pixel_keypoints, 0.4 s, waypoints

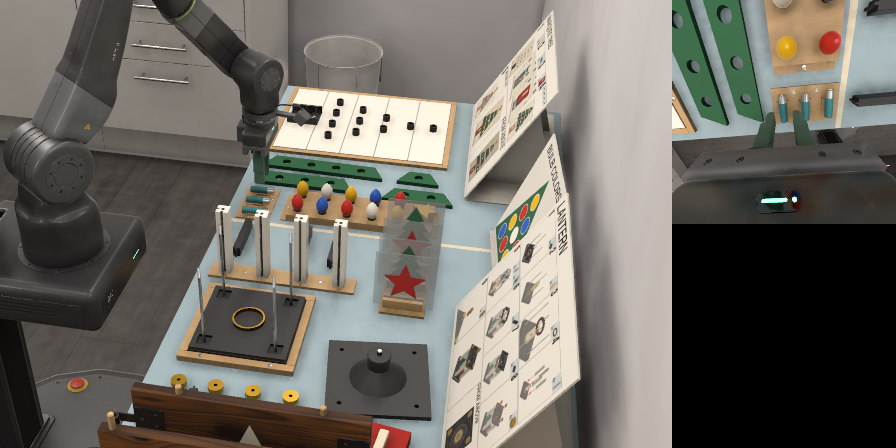R -152 -104 1868, -2 82 57, -18 56 -81, 25. Base. Camera 1041, 2 -82 -57

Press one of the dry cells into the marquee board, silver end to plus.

R425366510429434510424451510 B500500500
